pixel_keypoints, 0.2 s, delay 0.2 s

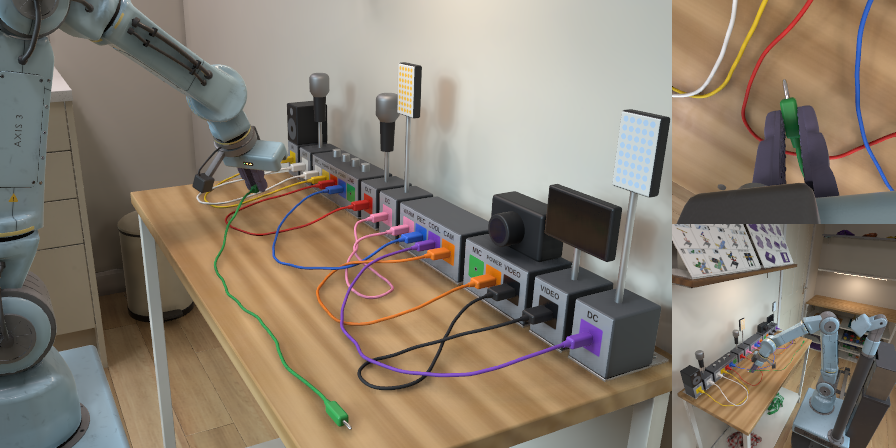R -143 -71 1200, 21 66 72, 91 13 -39, 11. Base. Camera 1211, -1 -94 -34

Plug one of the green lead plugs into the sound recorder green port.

R425356518452434506460438505 B500500500
